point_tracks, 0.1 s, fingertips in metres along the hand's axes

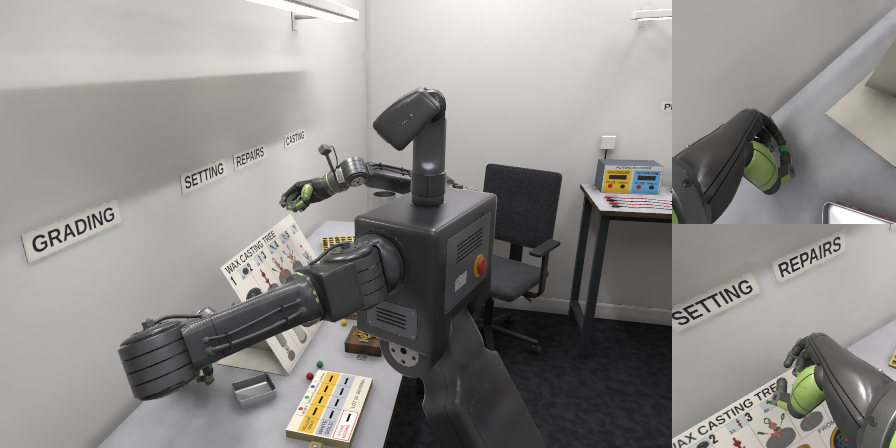R -144 -39 1311, -67 70 -22, -53 -25 81, 8, tips 18 30 106, 18 64 107, 6 43 74, -10 40 66, -21 39 59. L -311 361 1083, 11 90 42, 86 12 -49, 3, tips 18 -34 106, 19 -58 108, 6 -44 69, -10 -41 61, -21 -40 55. Base. Camera 697, -3 -95 -32
0: (312.8, 179.2, 1.337)
1: (285.3, 210.0, 1.299)
2: (280.8, 207.8, 1.322)
3 thumb: (0.018, 0.030, 0.106)
4 index: (0.018, 0.064, 0.107)
5 middle: (0.006, 0.043, 0.074)
6 ring: (-0.010, 0.040, 0.066)
7 little: (-0.021, 0.039, 0.059)
10: (185.9, 339.3, 1.033)
11: (202.1, 382.8, 1.077)
12: (194.9, 379.9, 1.088)
13 thumb: (0.018, -0.034, 0.106)
14 index: (0.019, -0.058, 0.108)
15 middle: (0.006, -0.044, 0.069)
16 ring: (-0.010, -0.041, 0.061)
17 little: (-0.021, -0.040, 0.055)
base: (0.000, 0.000, 0.000)

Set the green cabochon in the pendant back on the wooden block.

0: (312.9, 179.2, 1.337)
1: (285.3, 210.0, 1.299)
2: (280.9, 207.7, 1.322)
4 index: (0.018, 0.063, 0.107)
10: (176.4, 336.8, 0.994)
11: (191.1, 383.8, 1.034)
12: (183.9, 381.5, 1.043)
13 thumb: (0.017, -0.034, 0.106)
14 index: (0.019, -0.055, 0.107)
15 middle: (0.006, -0.044, 0.067)
16 ring: (-0.010, -0.042, 0.060)
17 little: (-0.021, -0.040, 0.054)
